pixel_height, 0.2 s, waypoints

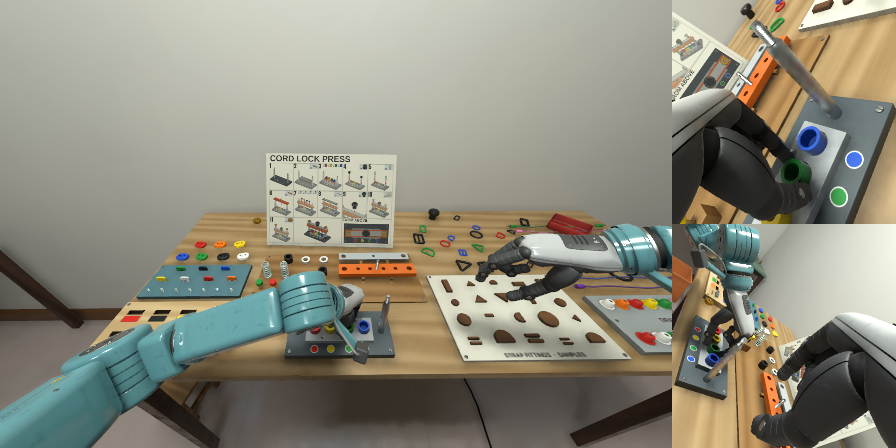R 270 298 244, -35 93 14, -85 -38 37, 26, tips 15 19 124, 15 75 125, 6 44 74. L 26 456 267, 1 100 -1, -49 0 -87, 13, tips 15 -26 124, 15 -64 126, 7 -45 63. Base. Head 0 35. Camera 500, 0 58 81, 100 0 0

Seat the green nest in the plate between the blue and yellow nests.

R498284202t500499500i500500500m500500499 L347321054500500499507t500506500i500493500m500500502 B500500500 E500501
